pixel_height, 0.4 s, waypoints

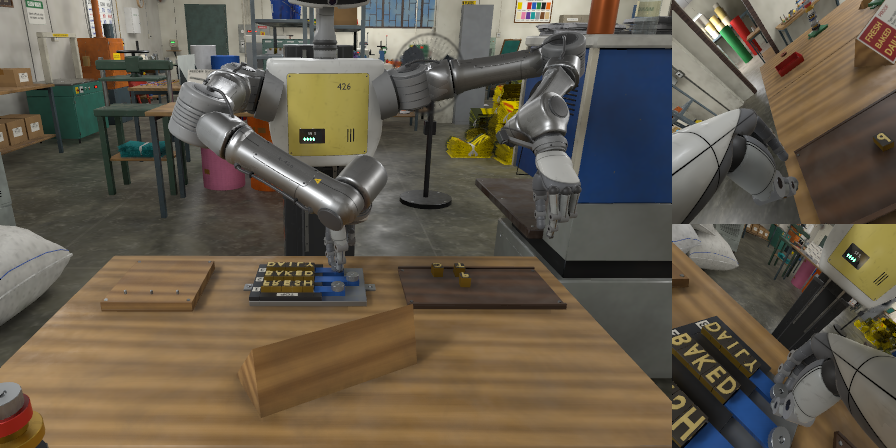R 5 437 975, -1 100 1, -20 -1 98, 18, tips 16 34 134, 26 68 135, 7 68 135, -11 46 60. L 419 346 947, -1 100 0, -6 0 100, 14, tips 15 -29 134, 16 -73 136, 7 -47 80, -11 -43 71. Base. Camera 478, 0 34 94, 100 0 0

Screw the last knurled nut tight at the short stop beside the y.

R335261041499612499486t502517495i499494498m500493497r500499501 L545226132500500500500t500500500i500500500m500500500r500500500 B500500500
